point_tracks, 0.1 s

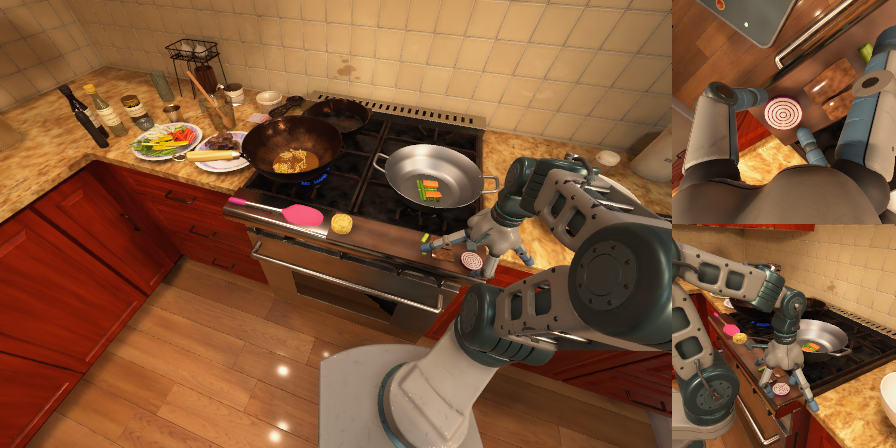R 345 85 662, 0 62 78, 16 -77 62, 64, tips 0 -41 157, 124 0 138, 0 41 157, -124 0 138. Base. Camera 1529, 0 -63 -78
0: (495.1, 227.8, 0.569)
1: (475.3, 271.7, 0.637)
2: (469.8, 243.4, 0.688)
3: (0.000, -0.041, 0.157)
4: (0.124, 0.000, 0.138)
5: (0.000, 0.041, 0.157)
6: (-0.124, 0.000, 0.138)
base: (0.000, 0.000, 0.000)

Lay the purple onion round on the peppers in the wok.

0: (494.9, 228.2, 0.570)
1: (475.0, 270.8, 0.639)
2: (470.0, 245.2, 0.687)
3: (0.000, -0.037, 0.157)
5: (0.000, 0.037, 0.157)
